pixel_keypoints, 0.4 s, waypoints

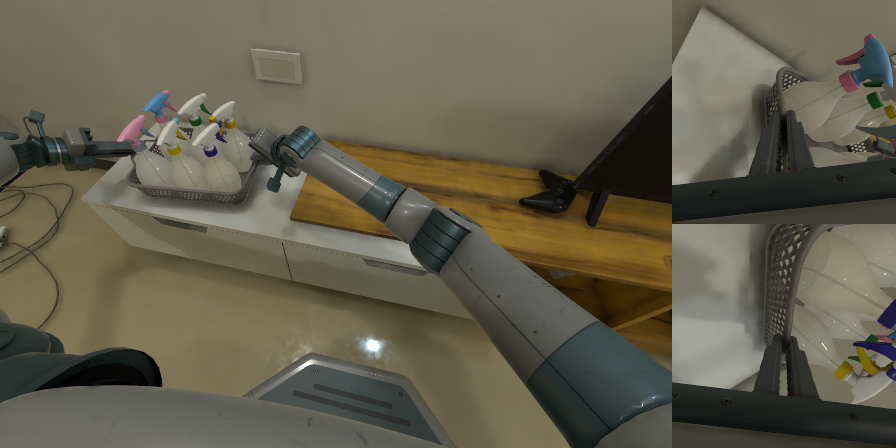R -218 -183 813, -57 -11 82, -68 -50 -54, 8. L -560 -216 837, 59 -23 77, 68 -37 -63, 8. Camera 975, 0 -59 -81

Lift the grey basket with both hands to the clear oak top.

R434366433420379439413372444 L237361436294358445293364440
